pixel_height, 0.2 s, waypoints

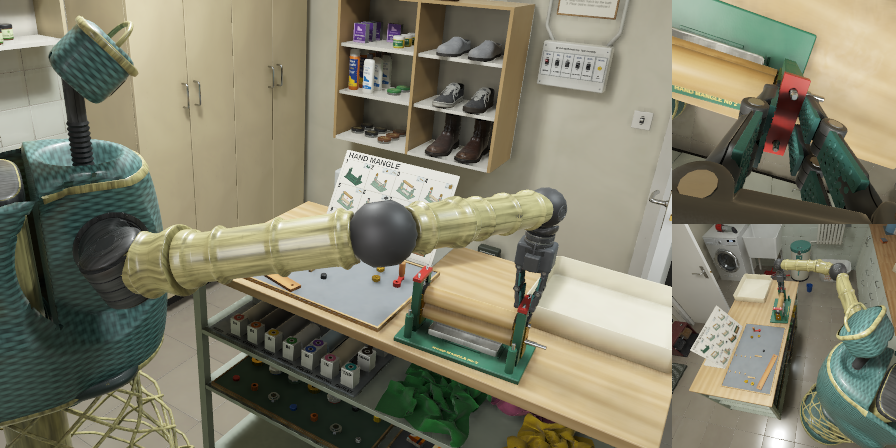R 473 728 1219, 0 100 0, 87 0 -50, 21. Base. Camera 908, 2 41 91, 100 -4 0

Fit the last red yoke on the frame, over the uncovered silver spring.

R526299179500500500490 B500500500
